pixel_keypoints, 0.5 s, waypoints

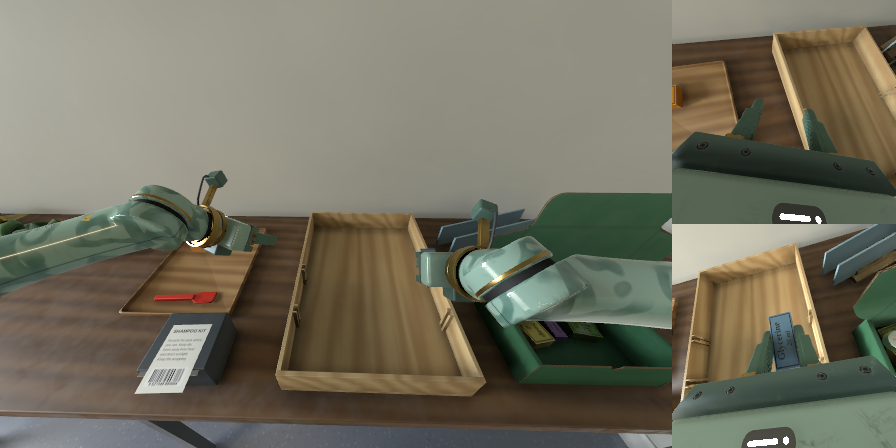R 184 75 430, 2 8 100, 100 1 -2, 29. L -170 25 500, 35 15 93, 88 28 -38, 56. Base. Head 8 37. Camera 506, 0 -80 -60

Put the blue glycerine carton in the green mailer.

R628568500582556500605557500 L377504501435523501411508501 B482441441
